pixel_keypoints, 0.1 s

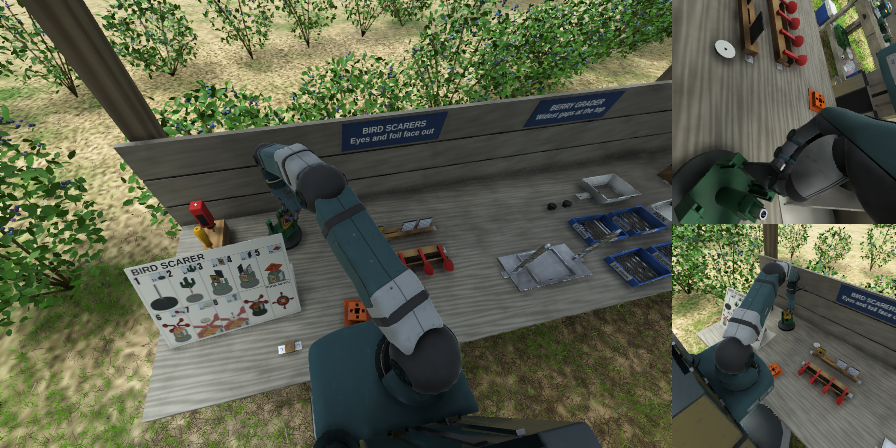R -173 -27 889, -28 59 76, 78 60 -18, 0, tips 15 32 125, 22 45 119, 5 45 117. Base. Camera 852, 0 -60 -80

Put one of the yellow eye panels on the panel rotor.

R459459523451490519455494519t501515496i498495497m499495497
